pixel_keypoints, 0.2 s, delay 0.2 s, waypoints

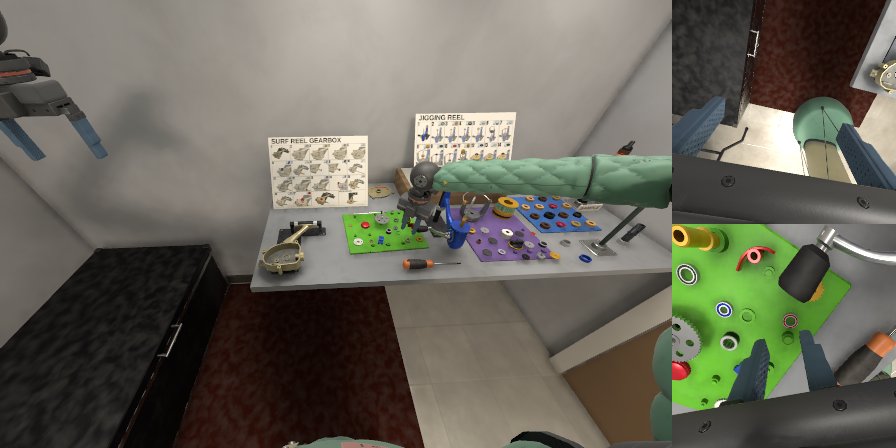R 263 15 830, -3 77 64, 76 44 -48, 31. L -535 -143 458, 0 75 66, 100 -5 5, 110. Base. Head -4 41. Camera 1428, 0 -75 -66

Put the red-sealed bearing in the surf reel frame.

R580477521566510524578521520 L177288501266390501198393501 B500500500
